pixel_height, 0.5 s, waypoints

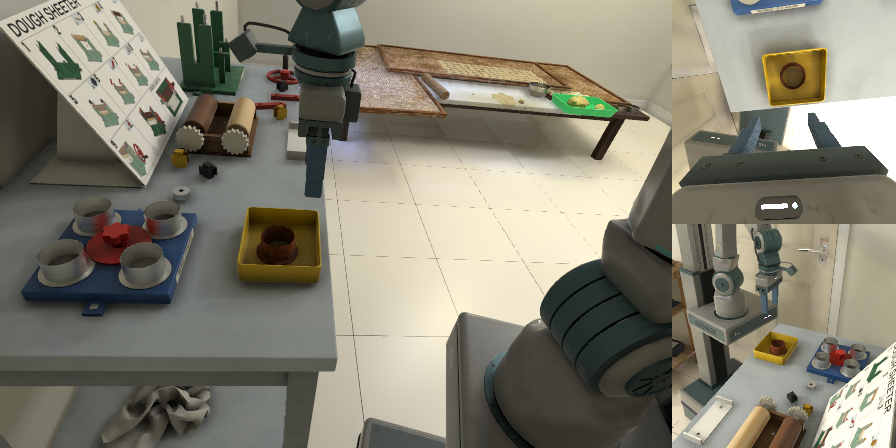R 1 268 453, 0 100 0, -5 0 100, 68. Base. Camera 438, 7 61 79, 99 -11 0

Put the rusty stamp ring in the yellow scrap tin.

done
